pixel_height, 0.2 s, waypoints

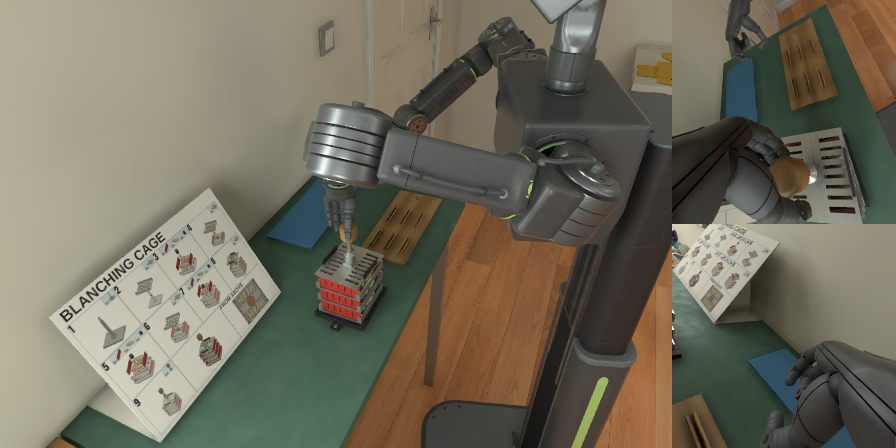R 46 724 1143, -12 93 -34, -99 -14 -3, 18, tips 14 18 90, 14 61 92, 5 37 62, -9 34 55, -18 33 50. L -8 643 847, 0 94 -35, 1 -35 -94, 46, tips 12 -10 105, 18 -68 105, 4 -68 105, -10 -69 102, -23 -70 92. Base. Camera 855, -3 59 81, 100 5 0

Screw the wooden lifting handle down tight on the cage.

R366186131500500500501t501500500m500500500r500500499l500500500 L348230212501376501500t500500500i500500500m499500500l500500500 B500499501
